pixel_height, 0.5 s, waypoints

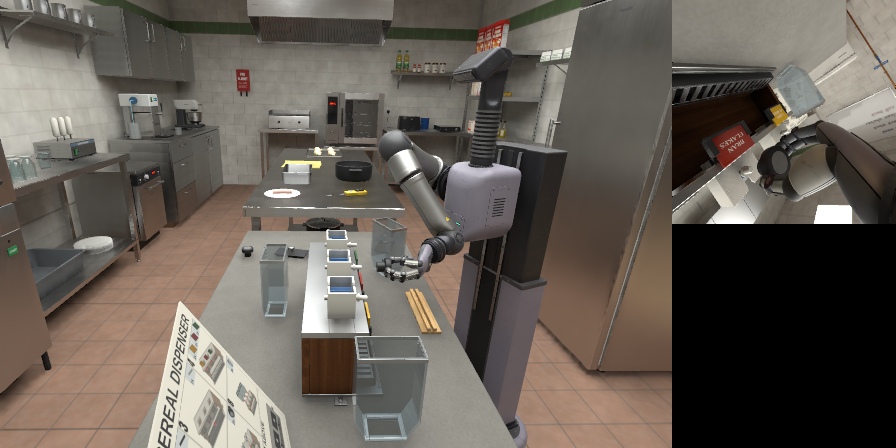R 133 386 805, -100 -1 -4, 4 17 -98, 33, tips 13 15 105, 20 61 105, 5 61 105, -8 36 47. Base. Camera 563, 1 33 94, 100 -2 0

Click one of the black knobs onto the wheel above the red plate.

R377267174500500499485t503535487i498481494m499481493r500499500 B499500500
